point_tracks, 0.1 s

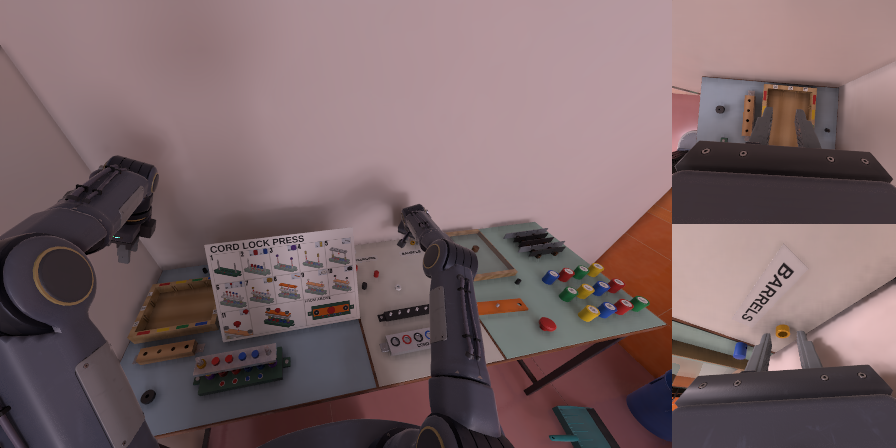R 329 67 1028, 27 43 86, -82 -37 44, 34. L -507 70 589, -47 73 50, -18 -63 76, 30. Base. Camera 736, 0 -77 -64
0: (412.4, 226.9, 0.925)
1: (418.3, 241.3, 1.016)
2: (406.2, 236.3, 1.040)
10: (129.2, 214.8, 0.529)
11: (132.0, 244.4, 0.608)
12: (122.4, 259.1, 0.570)
base: (0.000, 0.000, 0.000)

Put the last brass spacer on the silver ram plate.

0: (412.0, 228.5, 0.930)
1: (417.9, 242.6, 1.022)
2: (405.8, 237.6, 1.046)
10: (129.1, 214.8, 0.528)
11: (131.9, 244.4, 0.607)
12: (122.2, 259.1, 0.570)
